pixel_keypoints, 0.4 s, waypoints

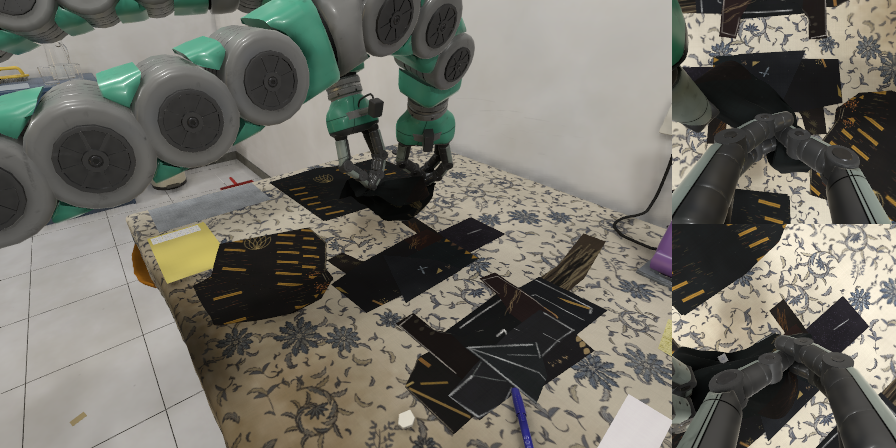R 156 -92 686, 12 57 81, 99 -5 -11, 0, tips 0 2 142, 12 0 146, -12 11 145. L 57 -76 659, 27 93 23, -85 35 -40, 0, tips 0 -1 143, 12 1 146, -12 -9 145. Camera 1180, -1 -86 -52

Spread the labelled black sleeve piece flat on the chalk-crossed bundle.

R588349500t500517489i500482490m500489495 L513334500t500482488i500518490m500513494
